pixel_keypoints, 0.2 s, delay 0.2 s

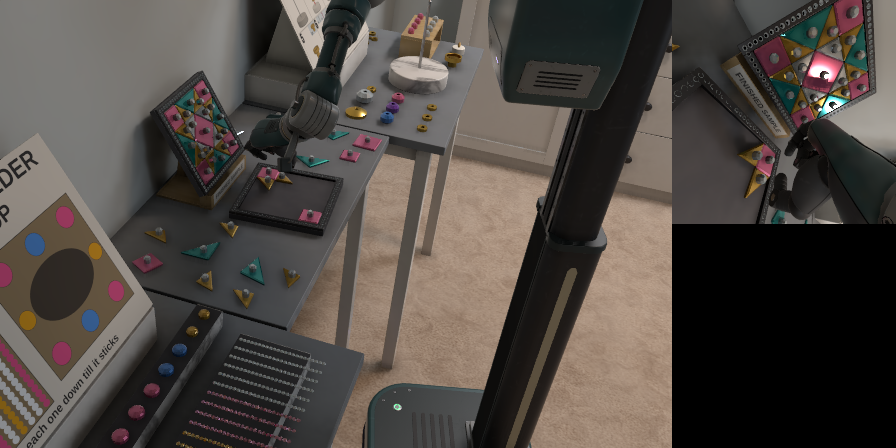R -128 -129 1482, 7 44 89, -93 -30 22, 14, tips 17 27 107, 17 68 108, 6 44 73, -10 40 64, -22 39 58. Base. Camera 1640, 8 -80 -60

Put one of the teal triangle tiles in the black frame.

R463320545464378539451377531t500500500i500499500m500500502r500500501l500500501 B500500500
